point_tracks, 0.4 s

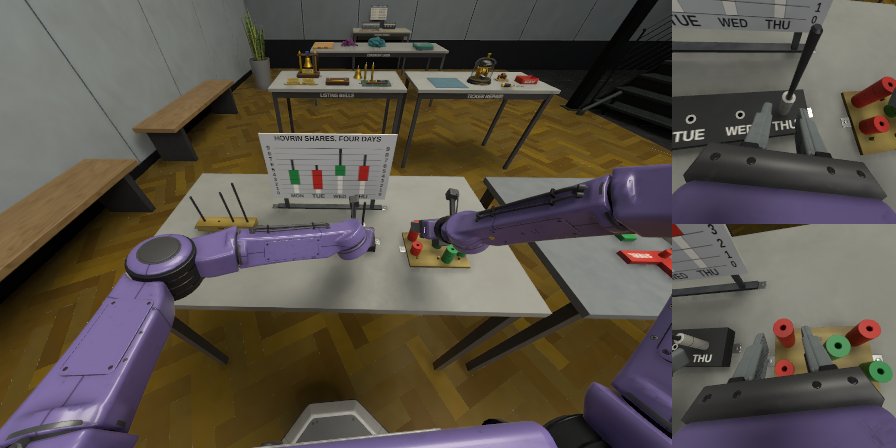R 269 5 692, -8 -6 99, 99 -8 8, 48. L 73 23 701, 21 -5 98, 96 20 -20, 35. Base. Head -4 46. Camera 609, 0 -69 -72
0: (444.0, 227.9, 0.573)
1: (411.4, 225.4, 0.689)
2: (432.6, 223.6, 0.695)
10: (353.3, 234.1, 0.584)
11: (367.0, 232.3, 0.696)
12: (349.9, 228.6, 0.706)
base: (0.000, 0.000, 0.000)
head: (-0.077, 0.805)

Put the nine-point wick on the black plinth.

0: (444.0, 227.8, 0.573)
1: (411.4, 225.4, 0.689)
2: (432.6, 223.6, 0.694)
10: (317.7, 232.6, 0.562)
11: (335.8, 229.9, 0.675)
12: (320.0, 226.9, 0.683)
